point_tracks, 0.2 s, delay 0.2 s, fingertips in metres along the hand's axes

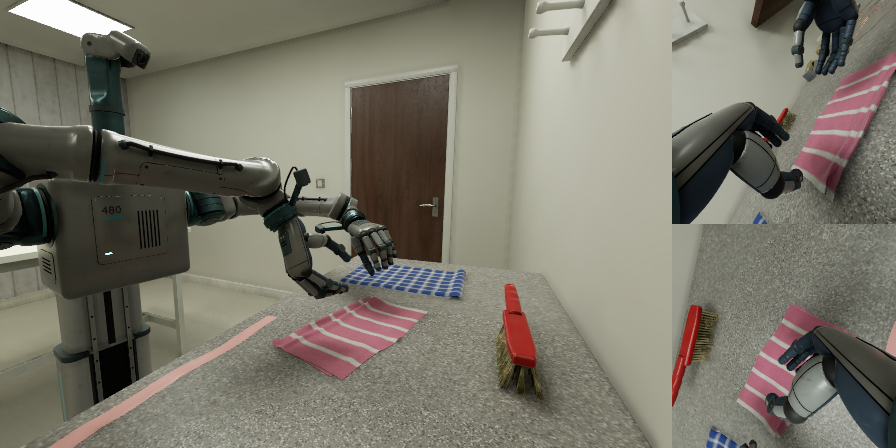R 12 88 565, 82 39 43, -16 86 -48, 44, tips 15 18 122, 21 77 123, 4 77 123, -13 77 120, -28 79 107. L 91 101 721, 32 91 -25, -23 33 91, 44, tips 15 -18 122, 21 -77 123, 4 -77 123, -12 -77 119, -28 -79 107. Camera 1193, 0 -99 -13
0: (283.3, 247.9, 0.513)
1: (343.9, 255.1, 0.580)
2: (338.7, 288.1, 0.549)
3 thumb: (0.015, 0.018, 0.122)
4 index: (0.021, 0.077, 0.123)
5 middle: (0.004, 0.077, 0.123)
6 ring: (-0.013, 0.077, 0.120)
7 little: (-0.028, 0.079, 0.107)
10: (356.7, 219.5, 0.751)
11: (369.5, 268.9, 0.751)
12: (379.0, 263.3, 0.692)
13 thumb: (0.015, -0.018, 0.122)
14 index: (0.021, -0.077, 0.123)
15 middle: (0.004, -0.077, 0.123)
16 ring: (-0.012, -0.077, 0.119)
17 little: (-0.028, -0.079, 0.107)

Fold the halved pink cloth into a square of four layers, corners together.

0: (277.4, 253.6, 0.538)
1: (348.5, 258.0, 0.535)
2: (337.0, 290.8, 0.548)
6 ring: (-0.013, 0.078, 0.120)
7 little: (-0.027, 0.079, 0.107)
10: (367.0, 218.2, 0.734)
11: (378.8, 268.5, 0.740)
12: (383.8, 266.2, 0.678)
16 ring: (-0.012, -0.078, 0.119)
17 little: (-0.028, -0.079, 0.106)
